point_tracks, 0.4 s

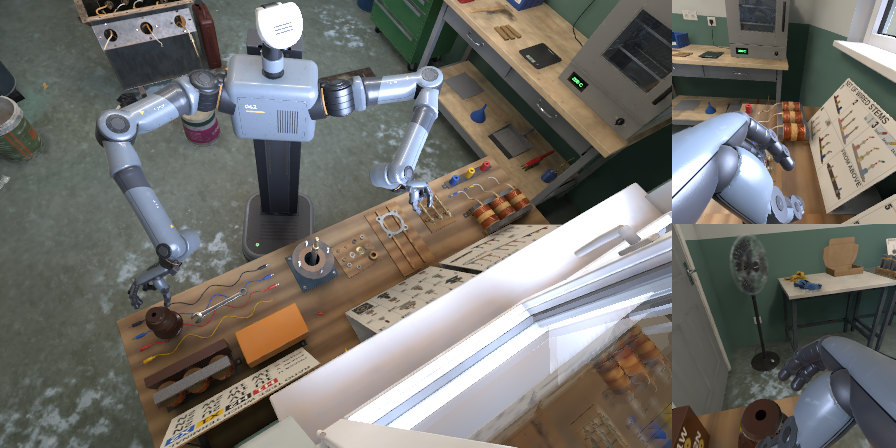R -553 236 1068, -6 92 38, -99 -2 -12, 65, tips 17 6 124, 27 88 125, 6 87 125, -13 41 67. L 301 -59 1227, 36 78 51, -70 59 -40, 15, tips 17 -25 124, 25 -68 125, 6 -44 75, -13 -40 67. Base. Camera 1344, 12 -46 -88
0: (145.9, 266.6, 1.023)
1: (166.2, 301.5, 1.073)
2: (136.4, 301.6, 1.063)
3: (0.017, 0.006, 0.124)
4: (0.027, 0.088, 0.125)
5: (0.006, 0.087, 0.125)
6: (-0.013, 0.041, 0.067)
10: (413.4, 176.6, 1.166)
11: (418.8, 208.8, 1.220)
12: (424.9, 203.1, 1.234)
13: (0.017, -0.025, 0.124)
14: (0.025, -0.068, 0.125)
15: (0.006, -0.044, 0.075)
16: (-0.013, -0.040, 0.067)
base: (0.000, 0.000, 0.000)

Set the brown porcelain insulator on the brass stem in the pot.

0: (147.7, 274.5, 1.037)
1: (167.3, 308.6, 1.087)
2: (138.5, 308.8, 1.077)
4: (0.027, 0.087, 0.125)
6: (-0.013, 0.040, 0.067)
10: (413.4, 176.6, 1.165)
11: (418.8, 208.9, 1.220)
12: (424.9, 203.1, 1.234)
16: (-0.013, -0.040, 0.066)
